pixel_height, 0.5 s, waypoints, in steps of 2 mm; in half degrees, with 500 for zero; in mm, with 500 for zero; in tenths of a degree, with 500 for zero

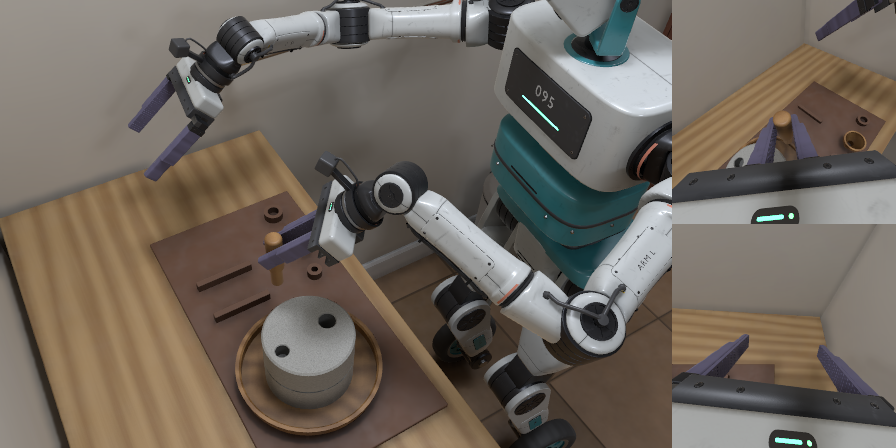R -324 790 895, -68 67 -29, -39 0 92, 128. L -88 809 674, -72 68 12, 16 0 99, 26. Base. Camera 1869, 1 74 67, 100 -2 0

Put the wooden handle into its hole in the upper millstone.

R144146540500499500501 L273306534500486502490 B500500500
